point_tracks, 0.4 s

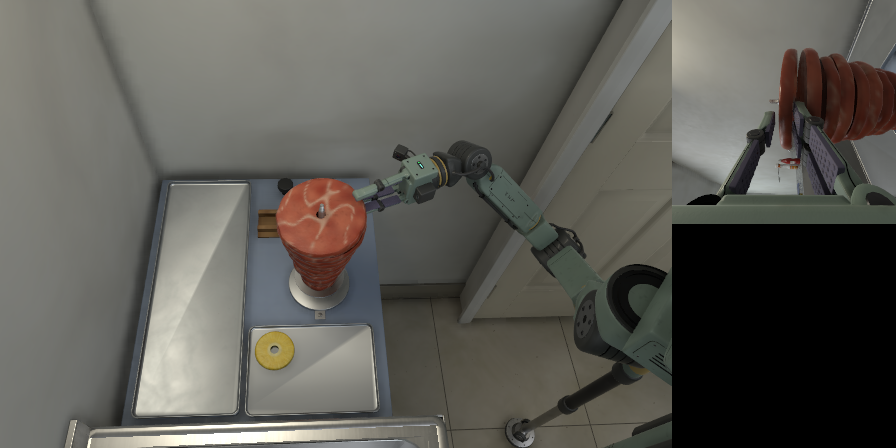R 49 -47 991, -89 34 -29, -7 55 83, 23. Base. Camera 1089, 4 -54 -84
0: (415.1, 178.2, 1.027)
1: (362.3, 191.2, 0.974)
2: (359.9, 204.6, 1.009)
base: (0.000, 0.000, 0.000)

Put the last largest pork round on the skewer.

0: (437.2, 171.9, 1.037)
1: (386.6, 185.9, 0.984)
2: (383.4, 198.8, 1.020)
